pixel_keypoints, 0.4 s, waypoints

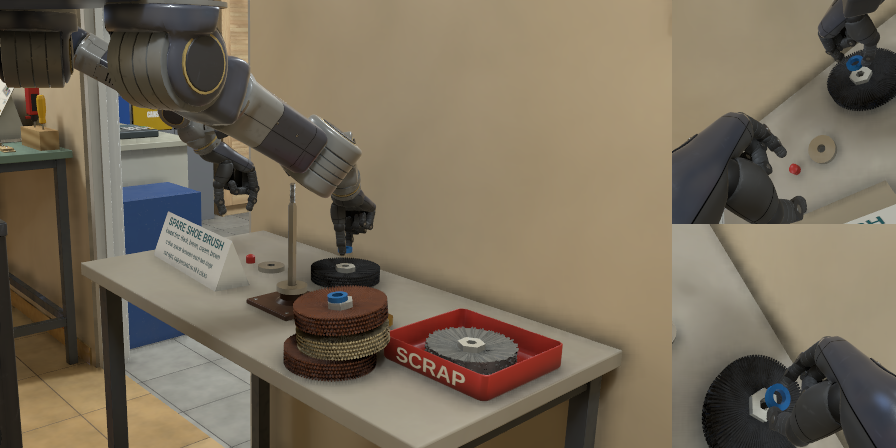R 19 45 1528, -2 97 23, 32 -21 92, 12, tips 15 29 124, 15 67 125, 7 45 63, -11 43 56, -22 42 51. L -202 -36 1545, -2 97 23, -77 13 -63, 31, tips 15 -15 124, 15 -78 125, 6 -43 74, -10 -40 66, -21 -39 59. Base. Camera 473, 2 -97 -23

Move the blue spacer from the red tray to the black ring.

R509450500507540504510536497t501509498i502491498m500499501r500500500l500500500 L400384500391474501410470499t500500500i500500500m500500500r500500500l500500500 B500500500
